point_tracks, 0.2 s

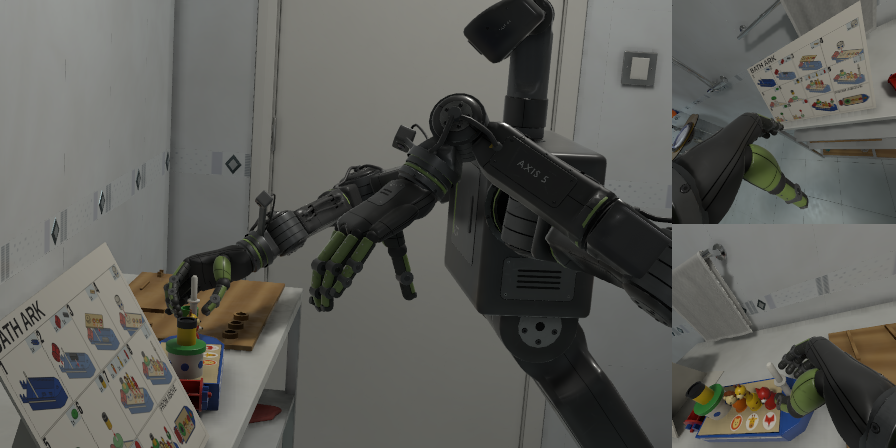R -233 127 1804, -21 68 -70, -98 -11 19, 35, tips 7 22 123, 21 72 126, 4 72 125, -12 72 122, -28 96 107. L 33 81 1299, -5 98 20, 90 -4 43, 96, tips 15 12 123, 21 -106 124, 4 -106 125, -13 -107 122, -28 -104 102. Base. Camera 613, 6 -98 -21
0: (211.8, 249.9, 1.888)
1: (206.7, 304.1, 1.799)
2: (174.3, 300.0, 1.810)
3: (0.007, 0.022, 0.123)
4: (0.021, 0.072, 0.126)
5: (0.004, 0.072, 0.125)
6: (-0.012, 0.072, 0.122)
7: (-0.028, 0.096, 0.107)
10: (369.8, 190.8, 1.275)
11: (407.4, 289.4, 1.324)
12: (318.0, 295.8, 1.275)
13: (0.015, 0.012, 0.123)
14: (0.021, -0.106, 0.124)
15: (0.004, -0.106, 0.125)
16: (-0.013, -0.107, 0.122)
17: (-0.028, -0.104, 0.102)
base: (0.000, 0.000, 0.000)

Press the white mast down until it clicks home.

0: (209.4, 236.5, 1.864)
1: (207.6, 301.3, 1.797)
2: (175.0, 297.3, 1.807)
7: (-0.028, 0.097, 0.107)
10: (369.8, 190.7, 1.275)
11: (407.4, 289.2, 1.324)
12: (318.0, 295.7, 1.275)
